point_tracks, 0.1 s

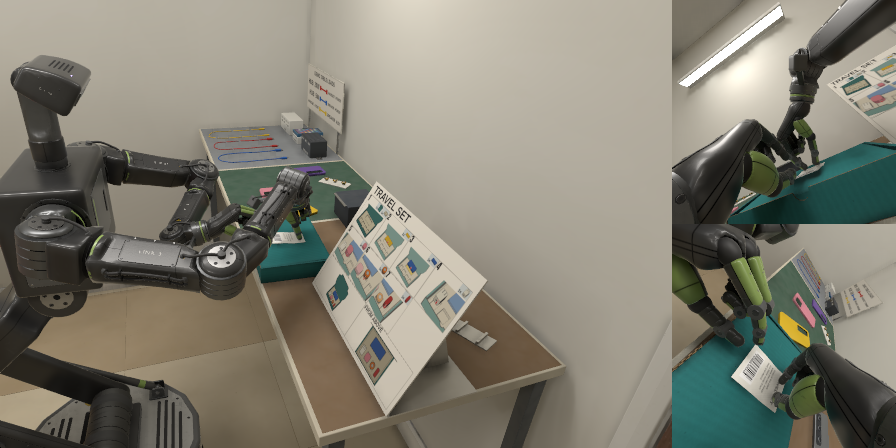R -105 23 1273, 20 83 52, -28 -46 84, 4, tips 15 33 125, 15 61 125, 6 44 74, -10 40 66, -21 39 60. L -200 12 1245, 87 29 40, -40 89 21, 5, tips 15 -32 124, 16 -61 125, 7 -44 74, -10 -40 66, -22 -39 60. Base. Camera 680, 6 -88 -47
0: (285.4, 193.5, 1.211)
1: (297.5, 233.5, 1.263)
2: (295.6, 229.3, 1.283)
3: (0.015, 0.033, 0.125)
4: (0.015, 0.061, 0.125)
5: (0.006, 0.044, 0.074)
6: (-0.010, 0.040, 0.066)
7: (-0.021, 0.039, 0.060)
10: (216.8, 213.7, 1.197)
11: (258.6, 231.5, 1.248)
12: (262.0, 223.1, 1.243)
13: (0.015, -0.032, 0.124)
14: (0.016, -0.061, 0.125)
15: (0.007, -0.044, 0.074)
16: (-0.010, -0.040, 0.066)
17: (-0.022, -0.039, 0.060)
base: (0.000, 0.000, 0.000)

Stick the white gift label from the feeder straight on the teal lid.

0: (285.5, 195.6, 1.214)
1: (297.5, 236.0, 1.263)
2: (295.2, 231.0, 1.288)
3: (0.016, 0.030, 0.125)
4: (0.015, 0.065, 0.126)
5: (0.006, 0.043, 0.074)
6: (-0.010, 0.040, 0.065)
7: (-0.022, 0.039, 0.060)
10: (214.5, 201.9, 1.217)
11: (255.3, 221.4, 1.265)
12: (259.0, 213.3, 1.259)
14: (0.015, -0.062, 0.125)
15: (0.007, -0.043, 0.074)
17: (-0.021, -0.039, 0.059)
